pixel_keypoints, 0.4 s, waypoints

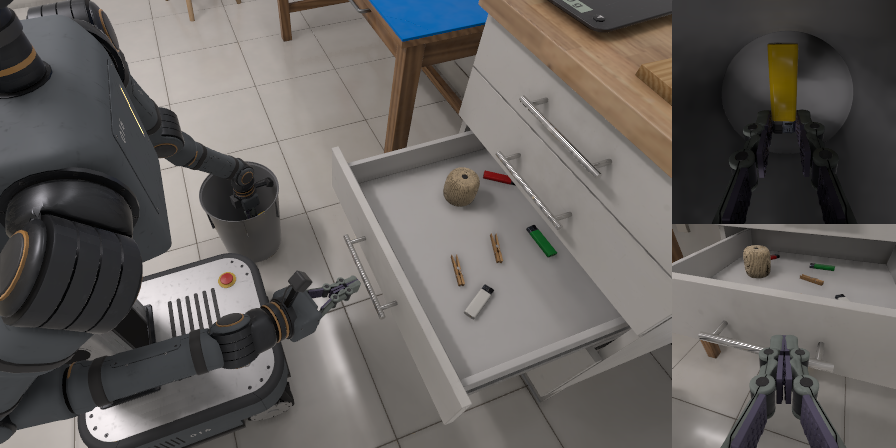R 25 113 758, 77 -27 58, 59 66 -48, 0. L -281 -18 1407, 0 59 81, 60 65 -47, 22. Camera 1235, 0 -58 -81

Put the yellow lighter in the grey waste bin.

R460646552509601547516613548 L412470527420507527416498524
